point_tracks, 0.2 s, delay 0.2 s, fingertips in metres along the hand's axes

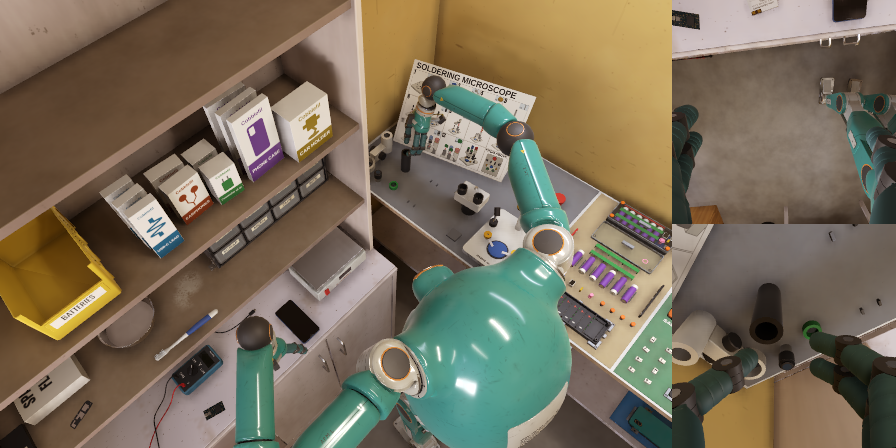R 246 -260 1595, -18 61 77, 22 79 -57, 40, tips 0 -29 145, 12 28 147, -12 28 147. L -142 349 1160, 9 54 83, 82 -51 24, 126, tips 0 75 145, 12 -74 147, -12 -74 147. Base. Camera 1350, -9 -54 -84
0: (420.3, 117.1, 1.502)
1: (406.0, 138.9, 1.612)
2: (411.6, 151.4, 1.578)
3 thumb: (0.000, -0.029, 0.145)
4 index: (0.012, 0.028, 0.147)
5 middle: (-0.012, 0.028, 0.147)
10: (265.9, 351.0, 1.060)
11: (301.8, 349.4, 1.178)
12: (250.5, 384.5, 1.143)
13 thumb: (0.000, 0.075, 0.145)
14 index: (0.012, -0.074, 0.147)
15 middle: (-0.012, -0.074, 0.147)
base: (0.000, 0.000, 0.000)

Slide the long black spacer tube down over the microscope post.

0: (422.6, 115.4, 1.525)
1: (403.3, 136.3, 1.629)
2: (409.1, 149.0, 1.596)
10: (265.9, 351.0, 1.060)
11: (301.7, 349.4, 1.178)
12: (250.4, 384.5, 1.143)
